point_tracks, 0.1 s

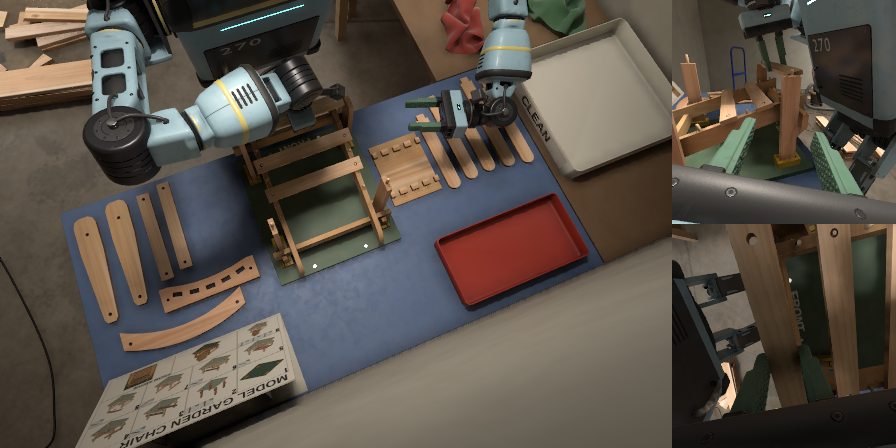R -96 -246 999, -13 3 99, 36 93 2, 31. L 182 -261 1062, -100 3 -2, -3 -89 46, 60. Base. Camera 1112, 3 -28 -96
0: (294.6, 97.2, 0.880)
1: (288.2, 103.2, 0.998)
2: (296.4, 124.3, 0.999)
10: (460.9, 112.9, 1.065)
11: (409.2, 101.3, 1.081)
12: (413.0, 127.3, 1.044)
base: (0.000, 0.000, 0.000)

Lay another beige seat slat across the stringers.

0: (294.0, 102.3, 0.902)
1: (290.5, 113.8, 1.021)
2: (293.7, 122.2, 1.022)
10: (460.9, 112.9, 1.064)
11: (409.2, 101.4, 1.080)
12: (412.9, 127.3, 1.044)
